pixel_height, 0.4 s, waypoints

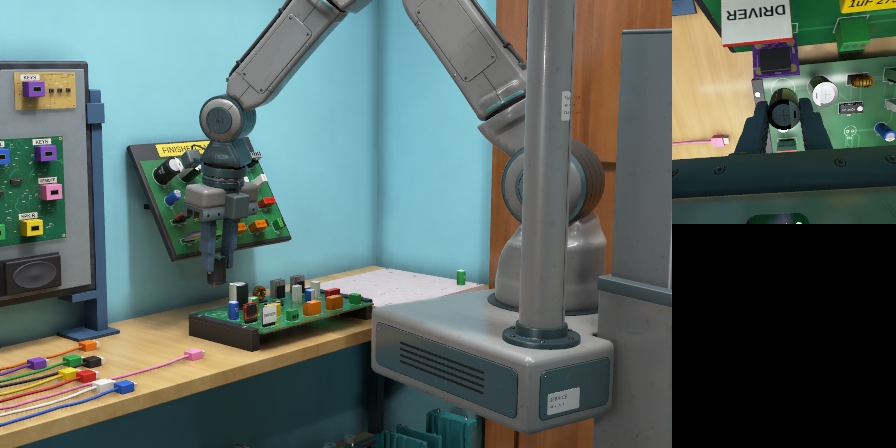R -182 306 1601, -10 99 9, 67 0 74, 28. Base. Camera 407, 0 15 99, 100 0 0

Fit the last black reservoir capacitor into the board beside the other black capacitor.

R216282067500499500473 B500500500
